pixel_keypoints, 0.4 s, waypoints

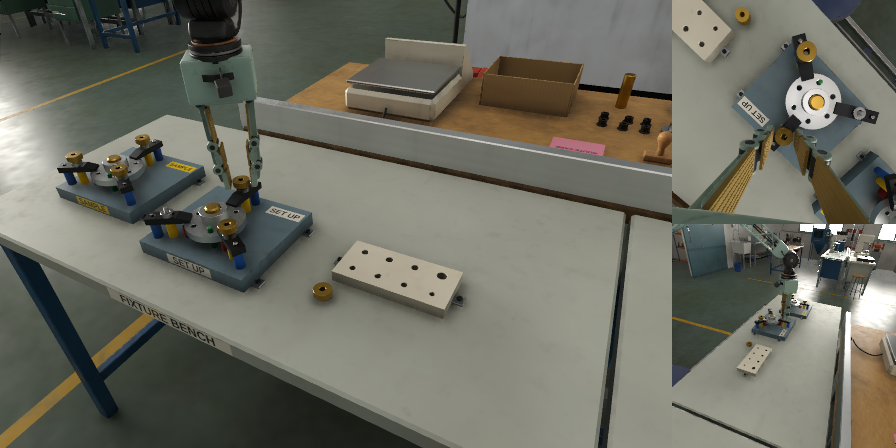R -195 -101 948, 5 81 58, -99 11 -7, 41. Base. Camera 579, -5 -81 -58

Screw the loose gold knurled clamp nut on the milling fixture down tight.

R394341498419420506389429492 B500500500
